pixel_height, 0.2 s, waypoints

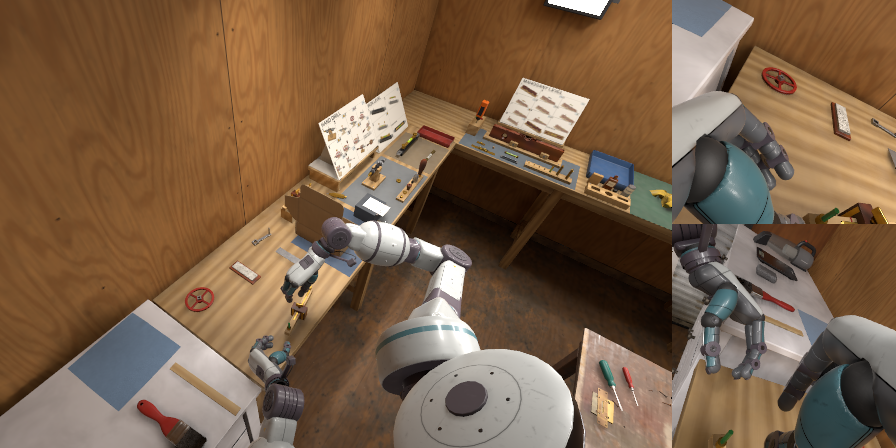R -25 994 623, -16 98 -11, -77 -20 -61, 11, tips 21 36 153, 23 81 155, 9 54 93. L -72 1081 494, 31 55 77, 95 -18 -25, 36, tips 21 -30 153, 30 -86 155, 6 -86 154. Base. Camera 1191, 8 72 69, 99 -11 0

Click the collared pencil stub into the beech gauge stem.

R295292202500500500499t500500500m500500500 L276343113500500500501t500500500i500500500m500500500 B500500500
